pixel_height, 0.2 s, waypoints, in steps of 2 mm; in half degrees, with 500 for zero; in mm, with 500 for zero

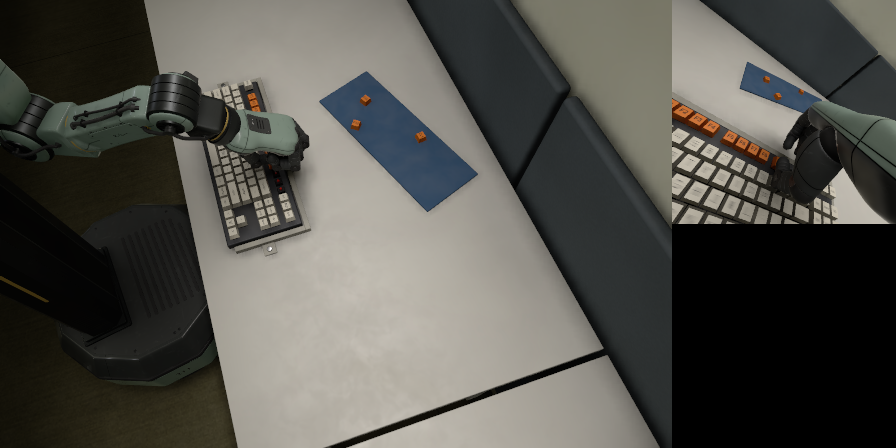R -152 784 520, 0 100 0, 98 0 22, 6, tips 22 39 129, 24 75 130, 8 52 89, -13 48 80. Camera 1620, -5 90 44, 100 5 0

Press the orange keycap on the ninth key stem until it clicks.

R279164412500500500499t500500500i500500501m500500500r500500500
